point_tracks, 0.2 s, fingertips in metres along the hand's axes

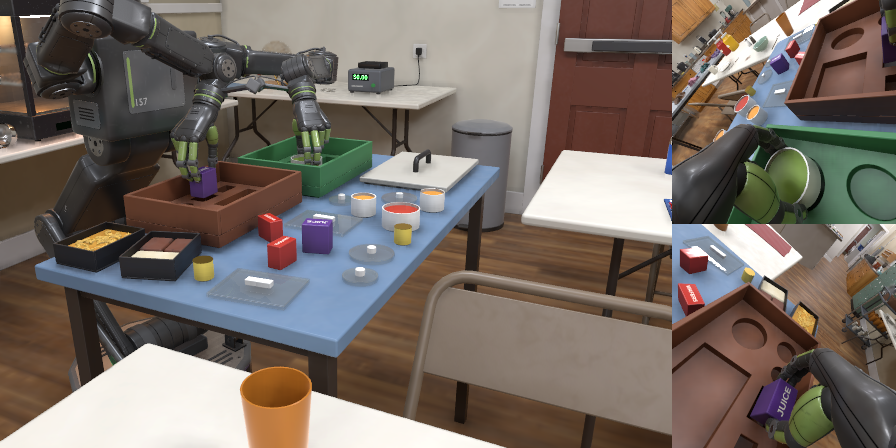R -279 -109 1288, 2 92 38, -43 36 -83, 43, tips 15 17 124, 24 75 125, 6 76 125, -10 43 56, -22 42 51. L -70 -152 1450, 1 94 34, -32 -31 89, 67, tips 15 -6 125, 24 -88 125, 6 -88 125, -10 -42 56, -22 -41 51. Base. Camera 417, -1 -94 -34
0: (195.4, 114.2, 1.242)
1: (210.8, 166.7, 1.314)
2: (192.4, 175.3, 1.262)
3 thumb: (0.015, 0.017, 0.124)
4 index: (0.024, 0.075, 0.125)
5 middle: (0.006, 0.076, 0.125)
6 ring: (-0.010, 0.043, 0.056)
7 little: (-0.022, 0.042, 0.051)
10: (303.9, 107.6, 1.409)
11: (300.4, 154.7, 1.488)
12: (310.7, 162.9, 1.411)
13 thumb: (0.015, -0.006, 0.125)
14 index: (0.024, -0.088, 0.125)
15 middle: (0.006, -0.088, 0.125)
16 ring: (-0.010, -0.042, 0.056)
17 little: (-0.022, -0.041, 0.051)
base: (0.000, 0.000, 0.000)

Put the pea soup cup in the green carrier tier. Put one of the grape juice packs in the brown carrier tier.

0: (195.8, 120.2, 1.246)
1: (209.0, 173.3, 1.312)
2: (195.1, 180.0, 1.272)
3 thumb: (0.016, 0.043, 0.117)
4 index: (0.022, 0.062, 0.122)
5 middle: (0.005, 0.062, 0.121)
6 ring: (-0.011, 0.043, 0.056)
10: (304.1, 112.5, 1.413)
11: (301.4, 160.0, 1.486)
12: (310.0, 166.9, 1.422)
13 thumb: (0.017, -0.034, 0.122)
14 index: (0.023, -0.074, 0.125)
15 middle: (0.006, -0.074, 0.123)
17 little: (-0.021, -0.040, 0.051)
